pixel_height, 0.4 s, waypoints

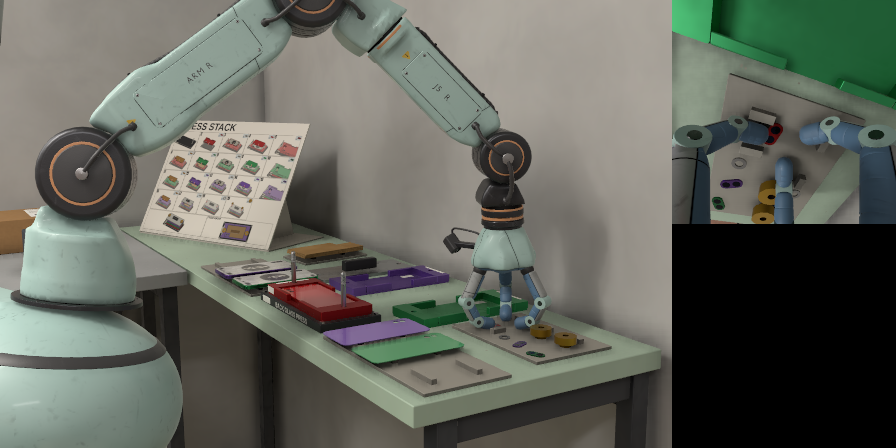R 242 367 1203, 5 100 2, 95 -5 30, 34, tips 0 -25 133, 22 13 133, -21 12 133. Base. Camera 374, 0 17 98, 100 2 0

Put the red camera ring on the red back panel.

R503319016500500500499t500500499i500500500m500500500 B500500500
